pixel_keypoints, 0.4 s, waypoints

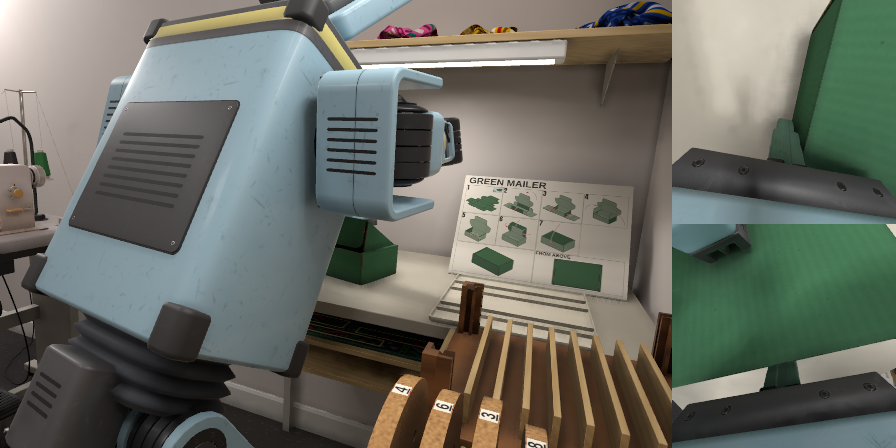R -24 40 1148, 5 96 27, 75 14 -65, 0. L 74 81 1287, 8 100 3, -67 8 -74, 0. Base. Camera 335, 5 -98 -17

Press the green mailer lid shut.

R487453501488519501493521501 L520488502522550502526547502 B500500500
